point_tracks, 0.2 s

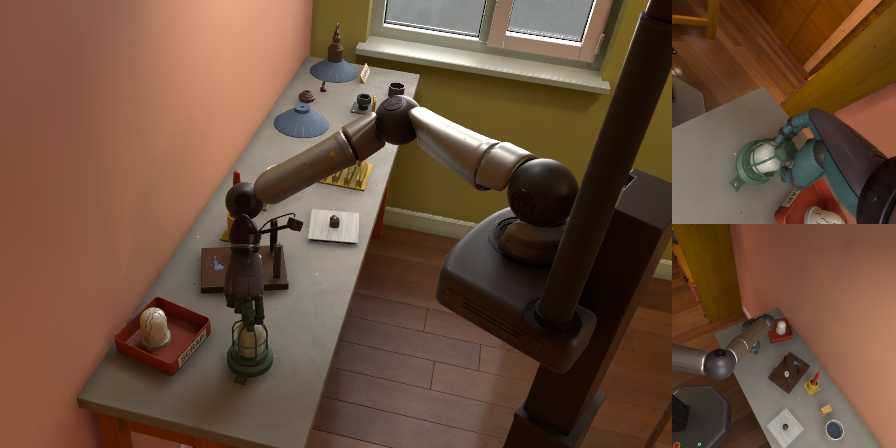R -170 187 1386, -6 79 61, 10 61 -78, 32, tips -1 21 121, 25 62 123, 8 75 125, -10 42 57, -22 41 52. Base. Camera 1134, 7 -79 -61
0: (251.8, 270.4, 1.313)
1: (252.5, 305.0, 1.406)
2: (252.5, 323.2, 1.366)
3: (-0.001, 0.021, 0.121)
4: (0.025, 0.062, 0.123)
5: (0.008, 0.075, 0.125)
6: (-0.010, 0.042, 0.057)
7: (-0.022, 0.041, 0.052)
base: (0.000, 0.000, 0.000)

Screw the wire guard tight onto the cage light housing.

0: (248.8, 270.6, 1.311)
1: (243.6, 302.7, 1.409)
2: (253.5, 326.0, 1.359)
3: (0.013, 0.017, 0.124)
4: (0.023, 0.084, 0.125)
5: (0.006, 0.079, 0.125)
6: (-0.010, 0.040, 0.063)
7: (-0.021, 0.039, 0.055)
